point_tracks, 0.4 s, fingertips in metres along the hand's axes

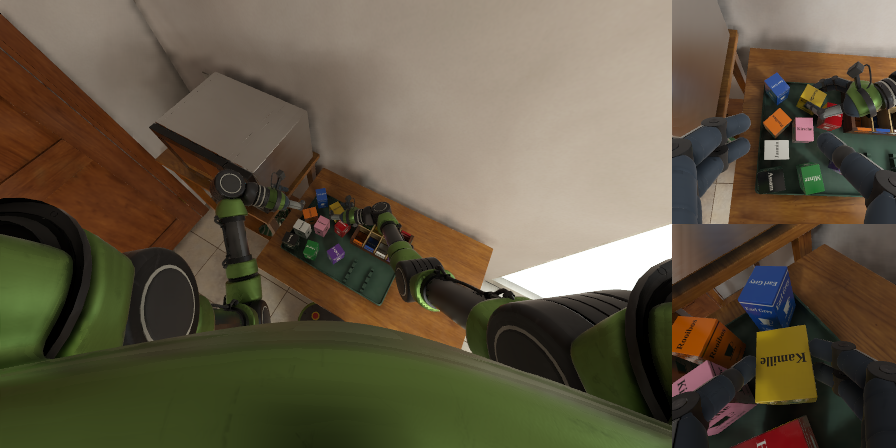R 8 -63 1044, -47 -26 84, 84 -42 34, 42, tips 0 -30 145, 12 29 146, -12 31 147. L -146 -89 796, 32 -13 94, 85 49 -22, 58, tips 0 38 146, 12 -37 146, -12 -37 146. Base. Head 5 66. Camera 1017, 0 -40 -91
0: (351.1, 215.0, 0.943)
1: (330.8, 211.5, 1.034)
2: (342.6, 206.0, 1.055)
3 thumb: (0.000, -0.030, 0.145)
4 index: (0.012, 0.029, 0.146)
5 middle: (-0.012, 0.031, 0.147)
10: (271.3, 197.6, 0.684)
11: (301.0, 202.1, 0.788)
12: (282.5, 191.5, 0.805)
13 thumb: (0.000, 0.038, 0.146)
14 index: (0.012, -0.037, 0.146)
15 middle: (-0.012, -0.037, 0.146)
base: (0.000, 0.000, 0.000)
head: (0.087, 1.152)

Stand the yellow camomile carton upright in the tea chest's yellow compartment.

0: (354.8, 206.6, 0.854)
1: (335.0, 201.5, 0.949)
2: (345.2, 197.7, 0.964)
3 thumb: (0.000, -0.025, 0.144)
4 index: (0.012, 0.025, 0.146)
5 middle: (-0.012, 0.025, 0.146)
10: (271.3, 197.8, 0.683)
11: (301.0, 202.2, 0.787)
12: (282.4, 191.6, 0.804)
14 index: (0.012, -0.037, 0.147)
15 middle: (-0.012, -0.037, 0.147)
